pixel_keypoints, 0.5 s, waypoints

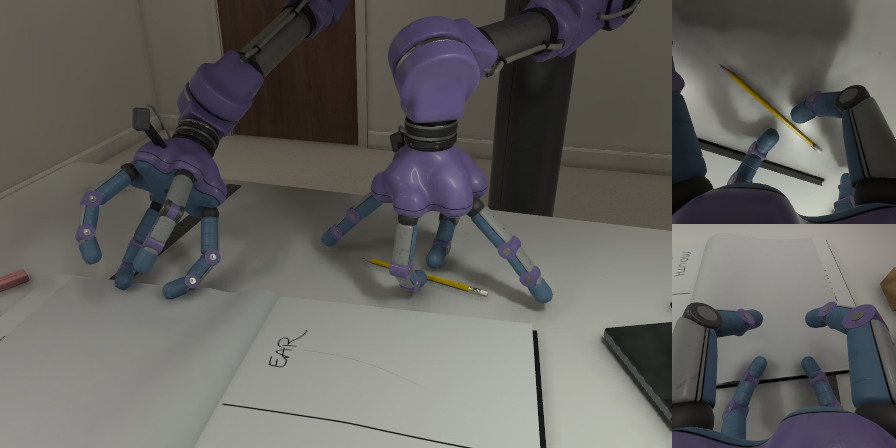R -243 53 730, -27 85 -45, -51 27 82, 80, tips 0 -50 179, 50 0 179, 0 50 179, -50 0 179. L 117 65 779, 4 88 47, 52 -42 75, 29, tips 0 25 163, 146 0 158, 0 -23 163, -146 0 157. Camera 430, -4 -89 -46

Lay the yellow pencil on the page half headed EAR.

R341450509315555501293583517t500500500i500500500m495515503r497502500 L591458506593574497584591515t500490500i500500500m500509500r500500500
